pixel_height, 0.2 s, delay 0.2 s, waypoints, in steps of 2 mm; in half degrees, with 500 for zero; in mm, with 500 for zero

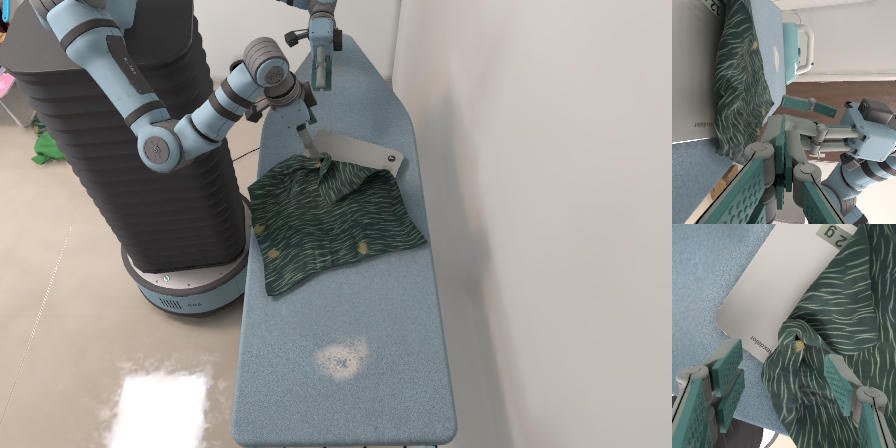R -51 725 729, 26 94 22, 25 16 -96, 66. L -29 704 866, 0 22 -98, -4 -98 -22, 0. Camera 1735, 0 82 57, 100 -1 0

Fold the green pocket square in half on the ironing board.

R335183495500500500481 L320082515500500500500
